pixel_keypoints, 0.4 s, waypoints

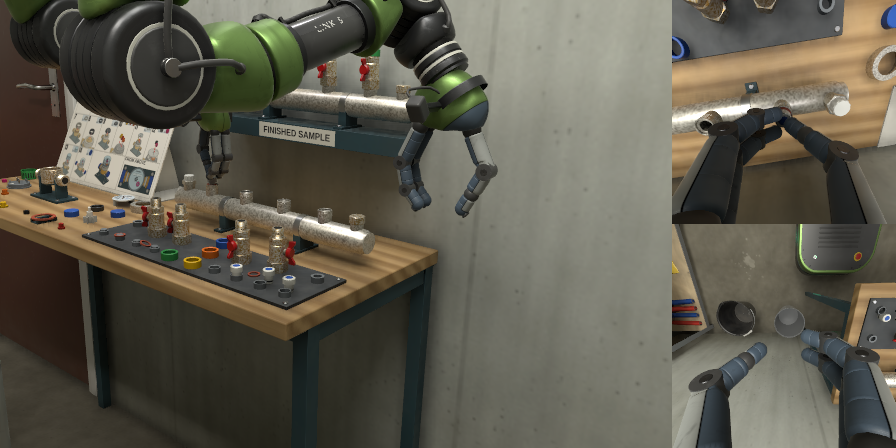R 129 -30 773, -4 96 27, -84 -18 51, 37, tips 0 -28 146, 12 27 147, -12 27 147. L -257 -110 1320, -7 94 32, -63 -29 72, 1, tips 0 9 145, 12 -10 146, -12 -9 146. Base. Camera 375, 3 -96 -28

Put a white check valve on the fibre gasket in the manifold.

R612314501t500500500i500500500m500500500 L375330503372414501380418496t500506501i500496501m500496500 B500500500
